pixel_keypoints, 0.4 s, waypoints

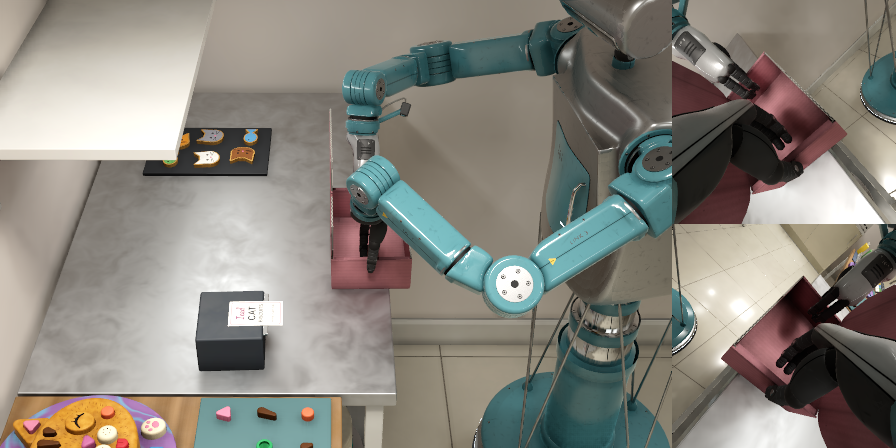R 60 -53 1852, -5 65 76, 0 76 -65, 30, tips 15 24 125, 21 69 125, 4 69 125. L 63 64 1698, -5 90 42, 3 43 -90, 31, tips 15 -24 125, 21 -69 125, 4 -69 126. Base. Camera 2015, 0 -80 -60

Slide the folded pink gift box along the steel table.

R533395500528447499529471501t501503499i500500500m500499500 L538461500534559502532542499t500496499i500500500m500500500 B503494509
